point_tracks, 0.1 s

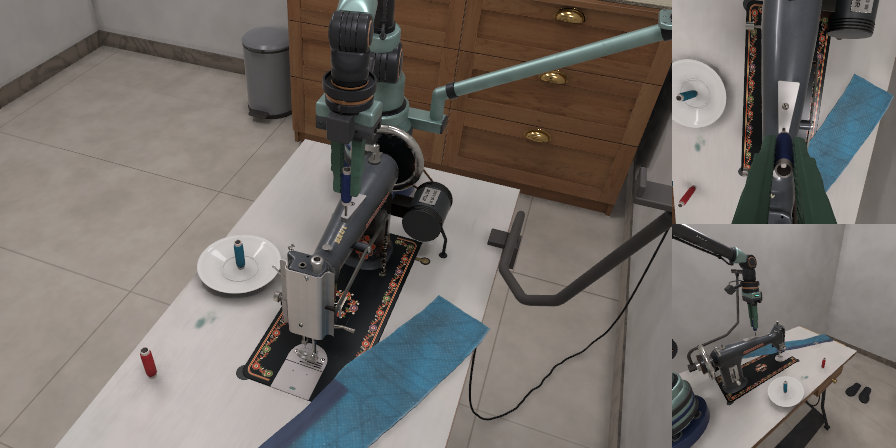R 16 -57 888, -1 75 66, 93 25 -28, 15. Camera 789, 1 -75 -66
0: (347.9, 112.5, 0.809)
1: (334.9, 181.3, 0.893)
2: (357.3, 187.0, 0.883)

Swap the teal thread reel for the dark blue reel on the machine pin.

0: (347.5, 122.8, 0.820)
1: (336.1, 190.2, 0.903)
2: (355.7, 195.3, 0.894)
